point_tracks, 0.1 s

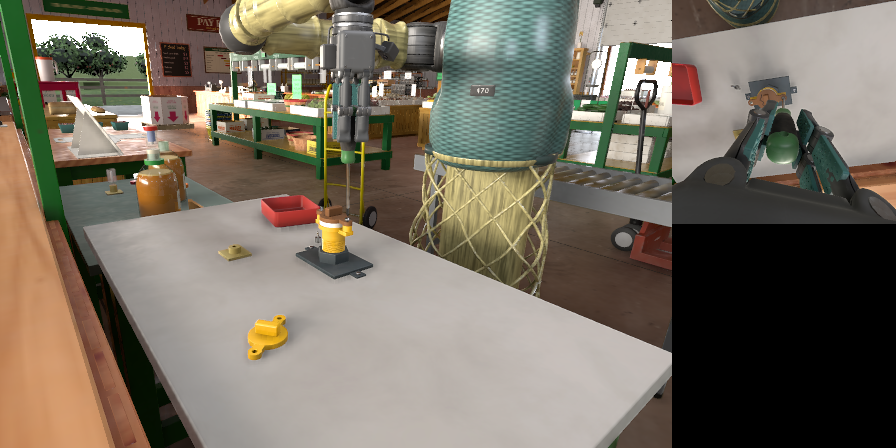R 23 -158 704, -2 95 31, 21 31 -93, 28. Camera 331, 2 -95 -32
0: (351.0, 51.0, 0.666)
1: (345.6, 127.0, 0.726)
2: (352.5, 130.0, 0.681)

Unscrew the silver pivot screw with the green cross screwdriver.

0: (350.3, 51.8, 0.666)
1: (350.7, 128.2, 0.720)
2: (346.4, 130.4, 0.688)
